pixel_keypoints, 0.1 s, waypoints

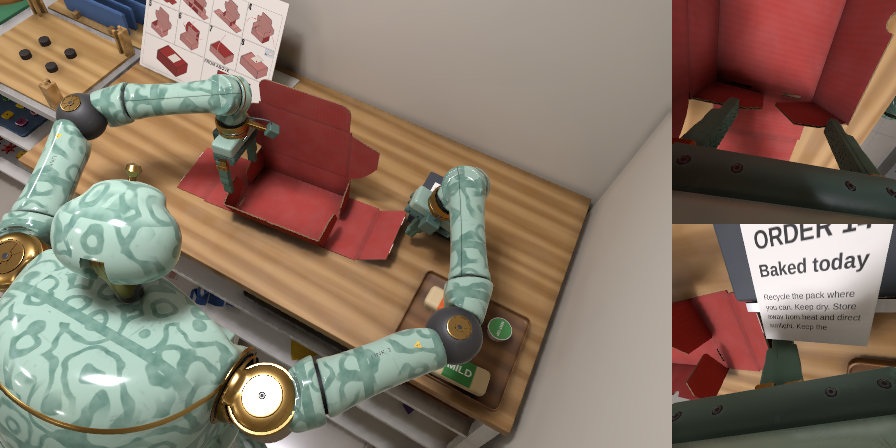R 169 13 1138, -36 40 84, 84 52 12, 0. L -216 -120 1165, -2 64 77, -38 71 -60, 99. Base. Camera 1821, 5 -55 -83

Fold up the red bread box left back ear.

R601474506570505505577512505 L399363509391450506418398509 B500500500
